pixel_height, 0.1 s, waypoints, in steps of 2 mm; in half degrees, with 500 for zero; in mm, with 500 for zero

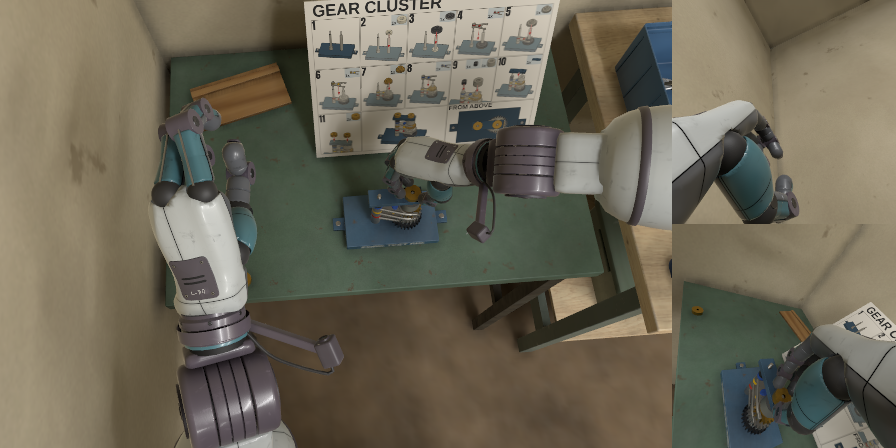R 121 853 350, -2 100 1, -82 -3 58, 17, tips 20 38 153, 34 76 154, 9 76 155. L -111 462 254, 2 15 99, 28 95 -15, 14, tips 24 -34 133, 26 -83 135, 9 -54 93. Camera 1849, -1 95 33, 100 1 0

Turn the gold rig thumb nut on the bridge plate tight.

R412190498501544500485t504522493i498490497m500488495 L220126693499501500501t500500500i500501500m500500500
